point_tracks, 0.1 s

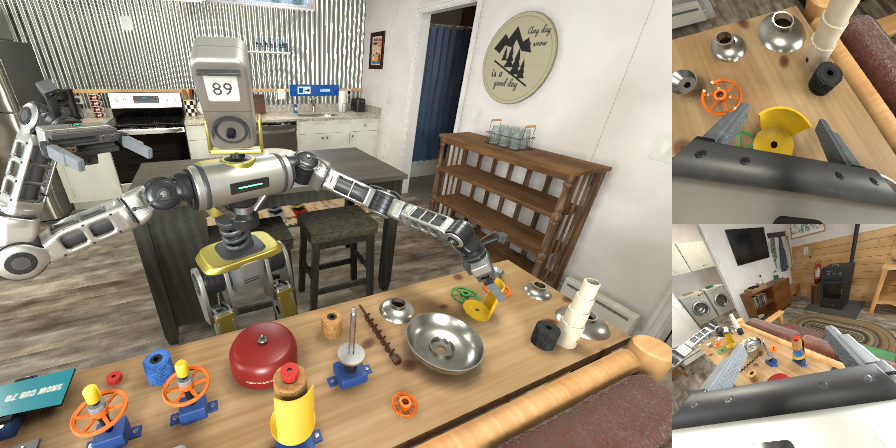R -399 -121 564, 87 40 -29, -44 35 -83, 110. L 478 181 928, 63 74 24, -25 48 -84, 94. Base. Camera 685, 2 -89 -45
0: (72.0, 134.6, 0.599)
1: (147.3, 150.2, 0.618)
2: (72.9, 162.9, 0.511)
10: (475.2, 255.2, 0.899)
11: (499.8, 297.3, 0.881)
12: (492.7, 272.3, 0.976)
base: (0.000, 0.000, 0.000)

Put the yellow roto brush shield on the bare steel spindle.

0: (72.0, 134.4, 0.599)
1: (147.3, 150.1, 0.618)
2: (73.0, 162.6, 0.511)
10: (475.6, 259.3, 0.904)
11: (500.1, 301.3, 0.886)
12: (493.1, 276.1, 0.981)
